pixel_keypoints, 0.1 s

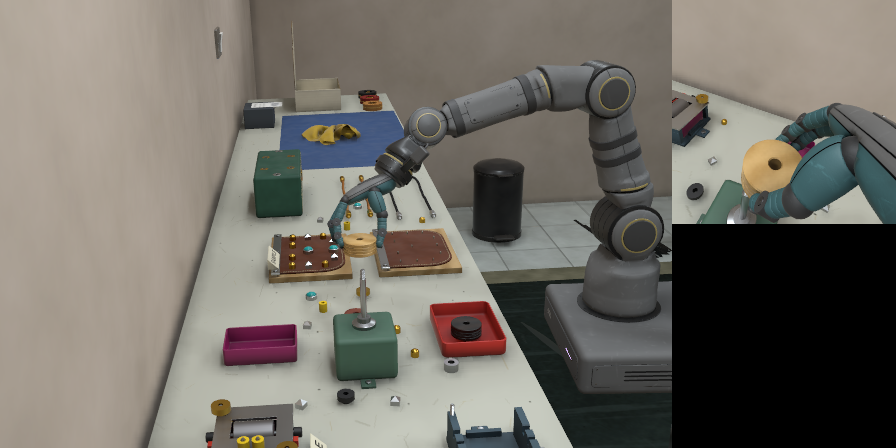R 38 27 1262, -1 99 -17, -100 1 9, 47, tips 12 9 105, 20 69 105, 5 69 105. Base. Camera 691, -4 -93 -35

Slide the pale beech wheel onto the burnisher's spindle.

R523415501539523501506524500t501516498i499491499m500492498 B496520500
